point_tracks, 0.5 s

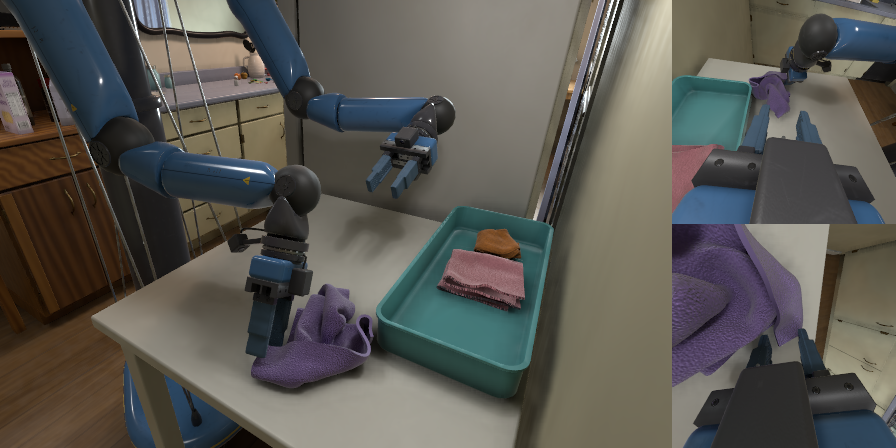R -100 170 532, -18 98 -5, -29 -11 -95, 40. L 86 -69 665, -55 70 -47, -80 -27 53, 40. Base. Camera 1218, 0 -89 -45
0: (280.9, 259.3, 0.539)
1: (274.0, 338.2, 0.561)
2: (254.5, 346.5, 0.504)
10: (413.4, 144.5, 0.721)
11: (369.1, 181.0, 0.681)
12: (398.4, 188.2, 0.649)
base: (0.000, 0.000, 0.000)

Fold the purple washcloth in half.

0: (275.0, 268.4, 0.526)
1: (267.5, 349.2, 0.546)
2: (248.1, 358.1, 0.492)
10: (413.5, 144.7, 0.721)
11: (369.1, 181.3, 0.681)
12: (398.5, 188.6, 0.649)
